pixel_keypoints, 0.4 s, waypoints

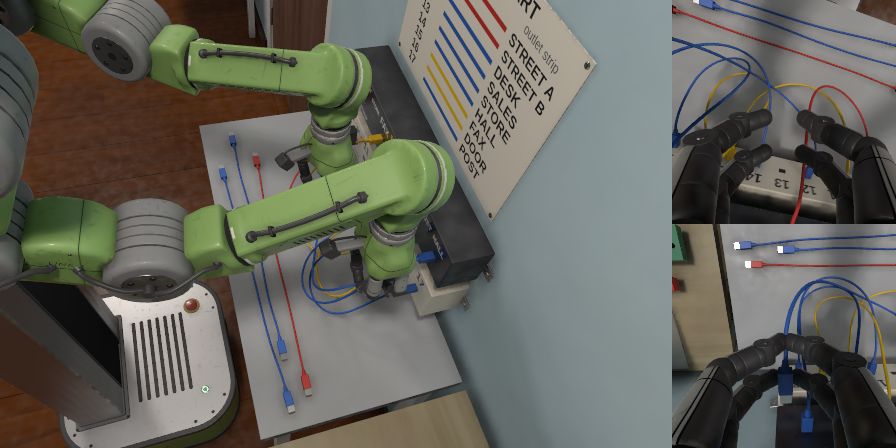R 55 84 749, -10 53 84, -29 -82 49, 0, tips 19 -2 146, 18 7 146, -18 12 146, -18 -11 146. L -22 -59 874, -9 54 84, -51 -74 43, 21, tips 19 18 146, 18 -18 146, -18 -19 147, -18 19 147. Base. Camera 925, 10 -54 -84

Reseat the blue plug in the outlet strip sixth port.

R529393621520472604516455606t500531478i500457467m500456469r500543469 L464298613450361594469377605t500500500i500500500m500500500r500500500 B500500500
